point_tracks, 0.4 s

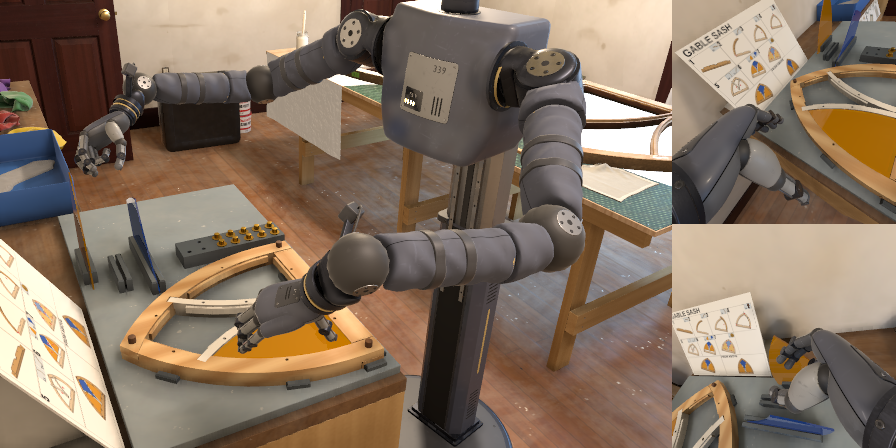R -474 -119 1292, 31 87 -37, -93 20 -31, 33, tips 15 23 124, 24 71 125, 6 71 125, -10 40 66, -21 39 60. L -66 155 904, 5 64 76, 99 6 -11, 96, tips 15 12 123, 21 -106 124, 4 -106 125, -13 -107 122, -28 -104 102. Base. Camera 761, 3 -88 -47
0: (94.7, 118.0, 1.337)
1: (118.0, 163.2, 1.300)
2: (91.1, 167.5, 1.284)
3: (0.015, 0.023, 0.124)
4: (0.024, 0.071, 0.125)
5: (0.006, 0.071, 0.125)
6: (-0.010, 0.040, 0.066)
7: (-0.021, 0.039, 0.060)
10: (279.1, 283.0, 0.812)
11: (328.9, 333.8, 0.897)
12: (249.6, 327.5, 0.910)
13: (0.015, 0.012, 0.123)
14: (0.021, -0.106, 0.124)
15: (0.004, -0.106, 0.125)
16: (-0.013, -0.107, 0.122)
17: (-0.028, -0.104, 0.102)
base: (0.000, 0.000, 0.000)

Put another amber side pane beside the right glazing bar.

0: (80.7, 128.7, 1.372)
1: (86.2, 170.8, 1.307)
2: (58.8, 168.6, 1.294)
10: (278.8, 283.9, 0.812)
11: (328.7, 334.7, 0.897)
12: (249.3, 328.4, 0.910)
